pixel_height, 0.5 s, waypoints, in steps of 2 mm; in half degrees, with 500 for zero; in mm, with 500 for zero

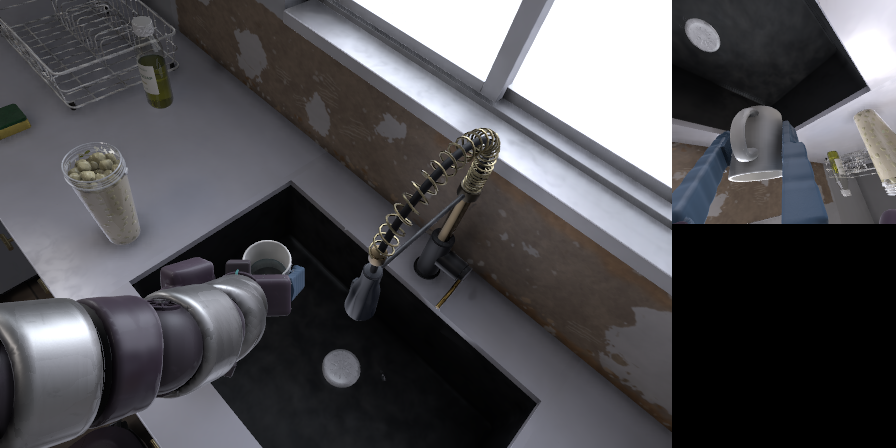R -76 689 380, -5 79 61, -100 0 -9, 81. Camera 1714, 10 80 59, 99 -12 0

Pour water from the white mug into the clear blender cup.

R204222563492509481491
